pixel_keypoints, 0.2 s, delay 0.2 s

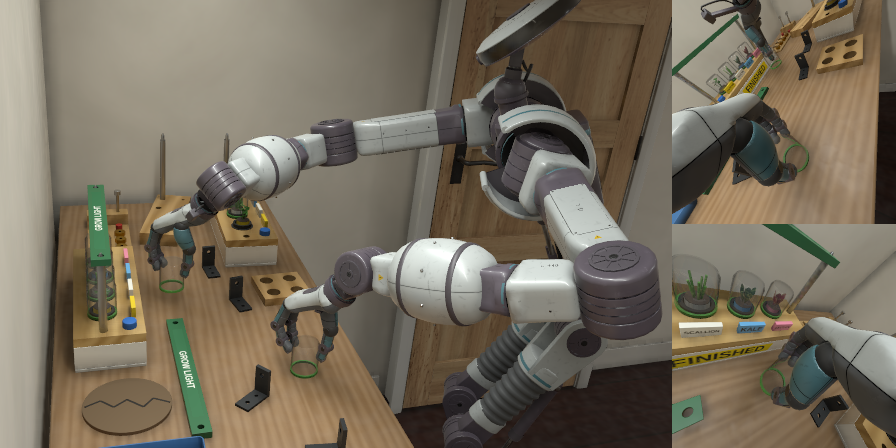R -381 97 1689, -9 92 39, -88 -26 40, 50, tips 21 23 153, 33 93 154, 9 94 154. L -61 250 1475, -9 91 40, 87 27 -41, 49, tips 21 -22 153, 34 -92 155, 9 -92 154. Base. Camera 1732, 9 -91 -39

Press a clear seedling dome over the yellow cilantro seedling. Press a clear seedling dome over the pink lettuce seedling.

R343428501350506501334495501t500510499i499496500m500495499 L474605500481688502458675498t500489499i499506499m500505499 B500500500
